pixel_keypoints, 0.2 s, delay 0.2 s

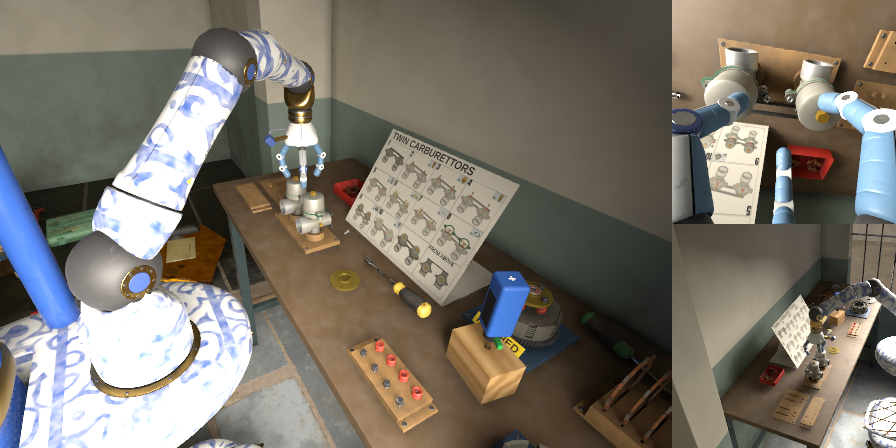R -91 -132 984, -1 85 52, -13 -52 85, 75, tips 0 -46 147, 40 23 146, -40 23 146. Base. Camera 1410, 2 -85 -52

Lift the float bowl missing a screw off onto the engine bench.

R471367465459443471484424464t500500500i500500500 B500500500
